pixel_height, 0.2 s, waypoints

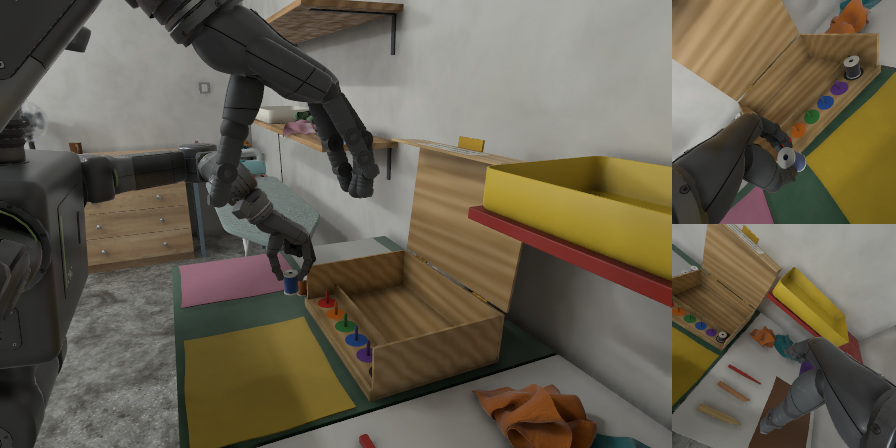R -42 84 353, 0 100 0, 93 0 37, 96, tips 15 -12 123, 21 106 124, 4 106 125, -13 107 122, -28 104 102. L -95 376 791, 0 100 0, -99 0 -15, 24, tips 15 -24 124, 24 -63 125, 6 -63 125, -9 -41 58, -21 -40 52. Base. Camera 492, 0 32 95, 100 1 0

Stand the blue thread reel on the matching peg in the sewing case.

R287185407 L306279116500497500485t501489498i499506498m500505499r500500499l500499499 B500500500
